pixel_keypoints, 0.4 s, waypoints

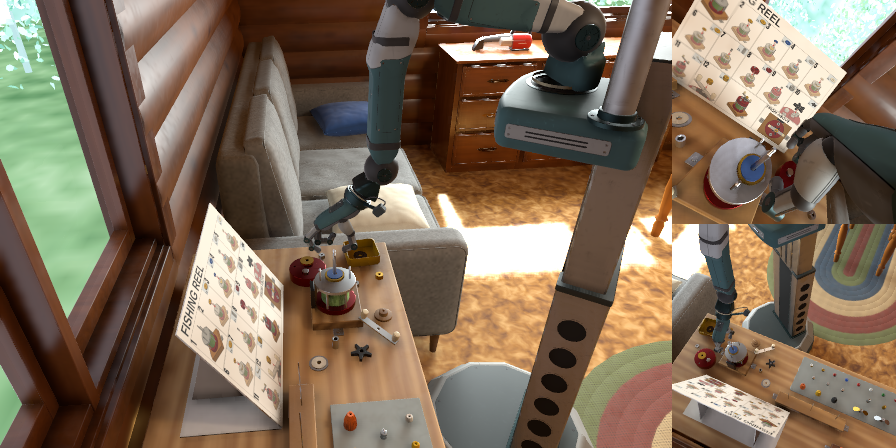R -10 69 1178, 2 89 46, -100 1 2, 31, tips 15 16 107, 16 79 108, 6 44 74. Base. Camera 839, -1 -84 -54

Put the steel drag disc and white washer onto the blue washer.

R494451478506521479482522479t501500501i500500500m500500499 B500500500
